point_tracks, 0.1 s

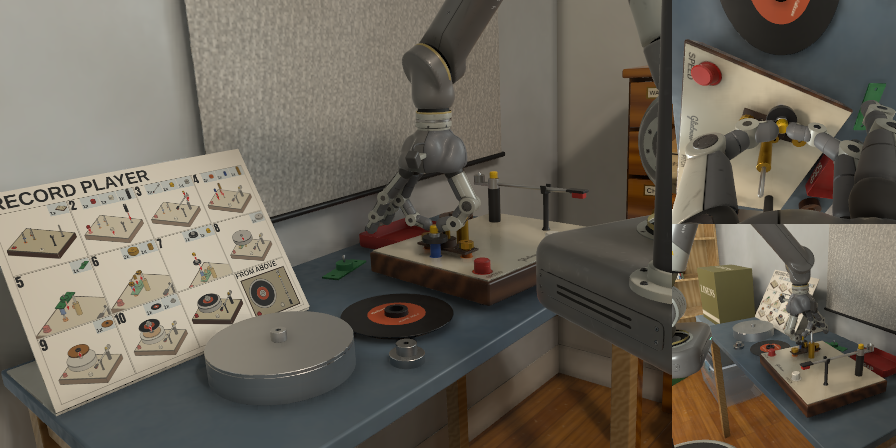R 170 8 1113, 4 96 27, -85 -11 52, 8, tips 0 -19 157, 30 106 170, 0 13 159, -30 107 170. Base. Camera 390, -9 -97 -24
0: (432.4, 159.6, 1.081)
1: (439.8, 228.5, 1.106)
2: (424.7, 226.7, 1.121)
3: (0.000, -0.019, 0.157)
4: (0.030, 0.106, 0.170)
5: (0.000, 0.013, 0.159)
6: (-0.030, 0.107, 0.170)
base: (0.000, 0.000, 0.000)

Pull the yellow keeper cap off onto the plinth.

0: (432.3, 158.5, 1.081)
1: (437.5, 227.2, 1.108)
2: (426.8, 225.9, 1.118)
3: (0.000, -0.003, 0.148)
4: (0.030, 0.098, 0.174)
5: (0.000, -0.012, 0.143)
6: (-0.030, 0.099, 0.175)
